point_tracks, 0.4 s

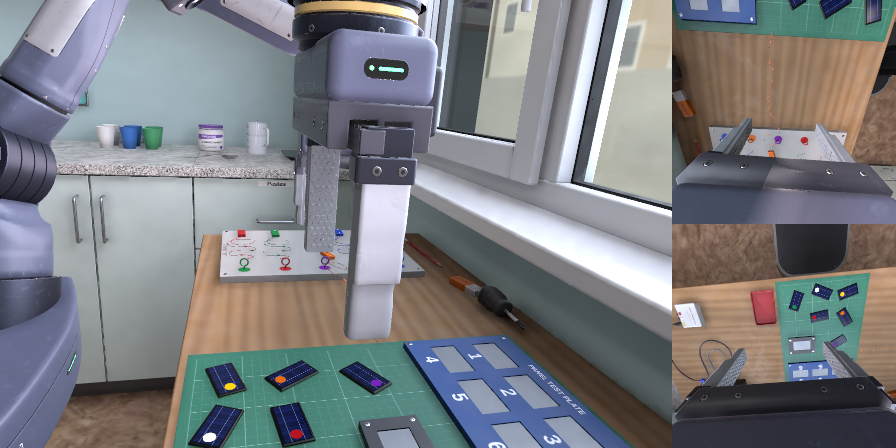R 2 24 264, -6 96 27, -22 -28 94, 110. L -2 -11 654, -6 96 26, -98 -1 -19, 90. Camera 282, 6 -96 -27
0: (352.9, 45.8, 0.232)
1: (370.0, 315.7, 0.203)
2: (317.5, 231.4, 0.325)
10: (339.0, 131.6, 0.623)
11: (295.9, 214.8, 0.644)
12: (370.3, 215.8, 0.665)

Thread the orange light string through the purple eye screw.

0: (352.7, 45.8, 0.231)
1: (370.1, 316.1, 0.203)
2: (317.5, 231.6, 0.324)
10: (338.8, 131.1, 0.624)
11: (295.8, 214.0, 0.645)
12: (370.0, 215.1, 0.667)
